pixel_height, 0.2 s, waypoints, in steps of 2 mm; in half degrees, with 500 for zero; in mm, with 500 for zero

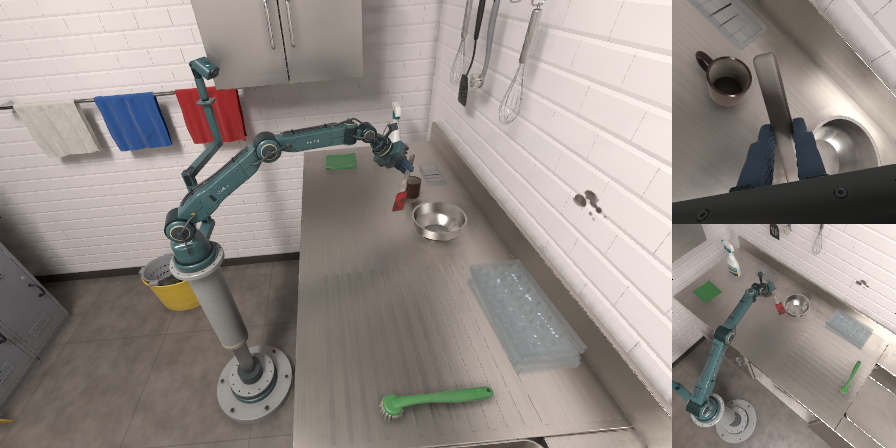R 214 567 1004, 66 73 16, 69 -51 -51, 19. Camera 1647, -4 62 78, 100 7 0

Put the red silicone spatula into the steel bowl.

R415168544495483489481
